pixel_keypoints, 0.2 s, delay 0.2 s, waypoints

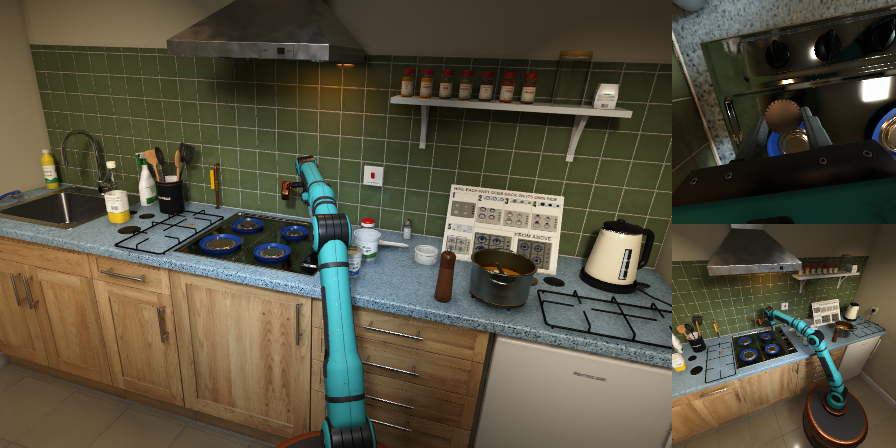R -91 -31 1859, 14 94 31, -23 34 -91, 46. Base. Camera 720, 3 -93 -36

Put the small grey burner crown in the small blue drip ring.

R453452514460488508454494516 B500499500
